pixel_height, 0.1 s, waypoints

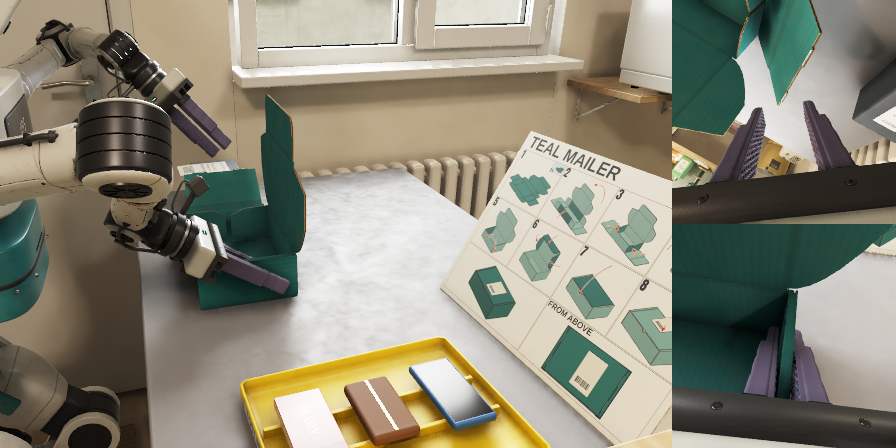R -94 469 858, 79 56 26, 30 1 -95, 13. L -244 328 1182, 67 74 6, -60 49 64, 45. Base. Camera 500, 0 39 92, 100 0 0

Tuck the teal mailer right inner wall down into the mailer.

R278285022500500498501 L223145161517522486500 B500500500
